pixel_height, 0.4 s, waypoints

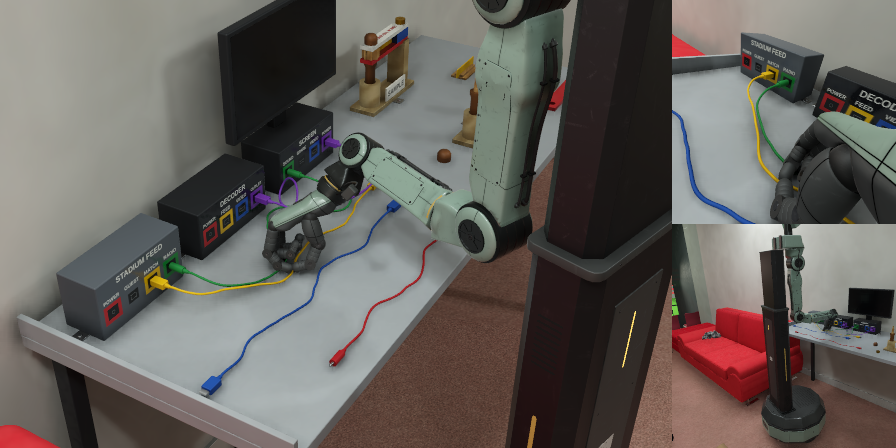R -86 1075 1434, -4 92 -40, -99 0 12, 0, tips 22 46 129, 25 62 131, 8 52 89, -13 48 79. Base. Camera 1073, 0 56 83, 100 0 0

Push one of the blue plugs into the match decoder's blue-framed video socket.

R289275000500500500501t501504498i501494497m500500493r500500495 B500500500
